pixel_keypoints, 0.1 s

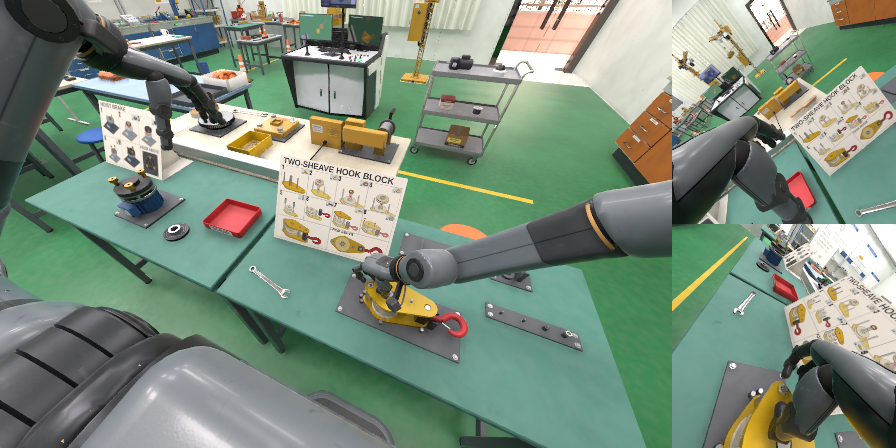R 97 169 617, 0 69 73, -65 -55 53, 20, tips 17 21 108, 26 69 109, 6 45 70, -13 40 65. L -273 -182 429, 0 68 73, -40 67 -63, 96, tips 17 13 122, 29 -106 123, 6 -107 125, -18 -107 121. Base. Camera 1436, 0 -68 -73

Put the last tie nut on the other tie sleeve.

R541548478541595477528577485t502499500i500498500m500499504r500500502 L321241499 B500500500
